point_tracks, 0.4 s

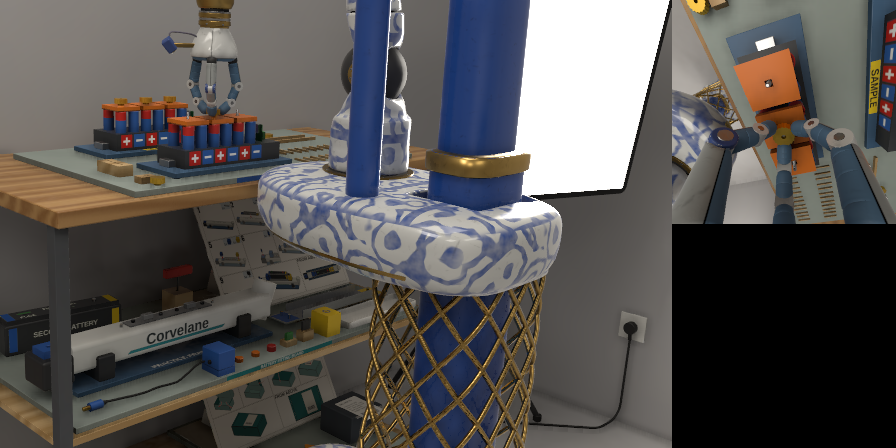R -234 -222 1641, -5 97 24, -3 -24 97, 21, tips 0 -18 146, 15 9 146, -16 10 146. Base. Camera 1186, 5 -97 -24
0: (213.3, 42.1, 1.613)
1: (211.0, 107.6, 1.622)
2: (213.3, 105.3, 1.661)
3: (0.000, -0.018, 0.146)
4: (0.015, 0.009, 0.146)
5: (-0.016, 0.010, 0.146)
base: (0.000, 0.000, 0.000)

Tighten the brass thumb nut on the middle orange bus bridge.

0: (213.5, 42.3, 1.612)
1: (206.4, 106.8, 1.634)
2: (218.0, 106.4, 1.650)
3: (0.000, -0.008, 0.142)
4: (0.004, 0.002, 0.141)
5: (-0.006, 0.001, 0.140)
